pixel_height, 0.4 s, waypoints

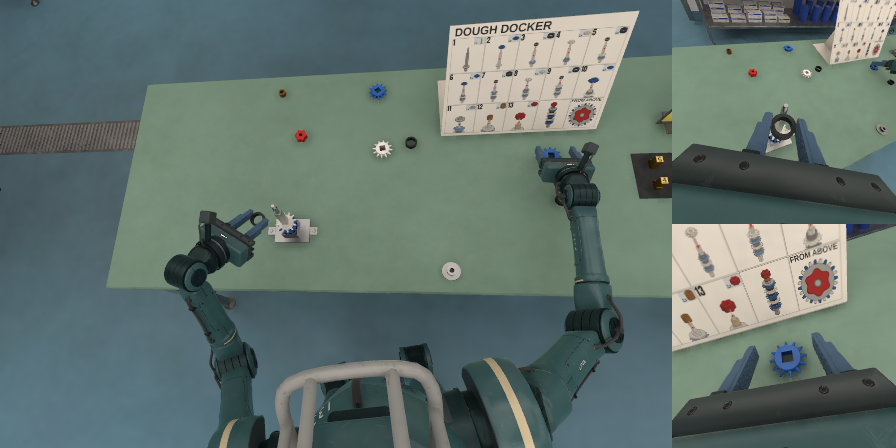R 457 1033 514, 7 54 84, 100 1 -9, 75. L -293 834 288, 42 59 69, 85 2 -53, 32. Base. Camera 1074, -12 94 31, 99 13 0

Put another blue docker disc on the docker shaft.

R554150040 L267204233500500500468 B500500500
